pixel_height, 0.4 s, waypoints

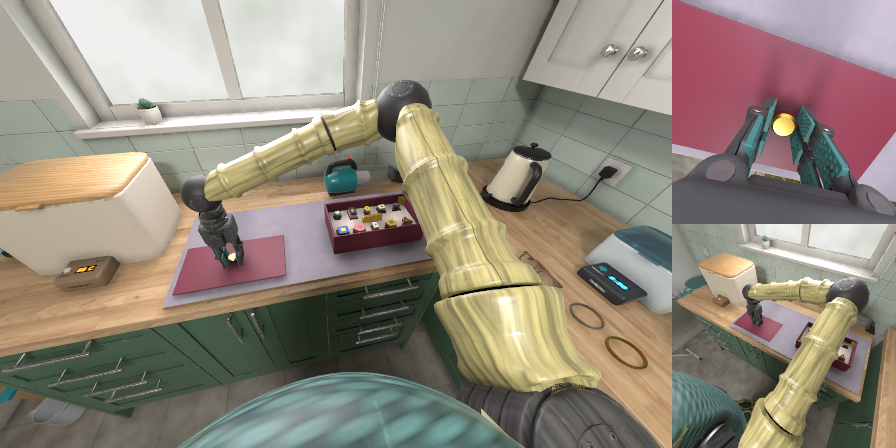R -314 538 444, 0 100 0, 98 0 22, 31. Base. Head -20 42. Camera 583, 0 67 74, 100 0 0

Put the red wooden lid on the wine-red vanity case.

R231253058500500500488 B500500500
